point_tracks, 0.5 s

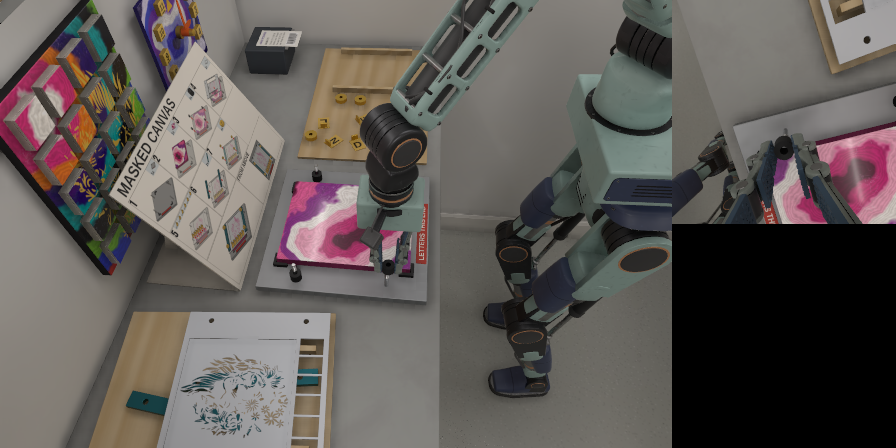R 91 64 839, 6 62 78, -99 -6 13, 21. Base. Camera 799, -6 -62 -78
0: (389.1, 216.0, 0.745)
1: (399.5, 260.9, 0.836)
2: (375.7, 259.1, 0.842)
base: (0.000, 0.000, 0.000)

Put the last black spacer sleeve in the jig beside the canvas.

0: (387.6, 220.8, 0.752)
1: (395.8, 264.6, 0.844)
2: (376.7, 263.2, 0.848)
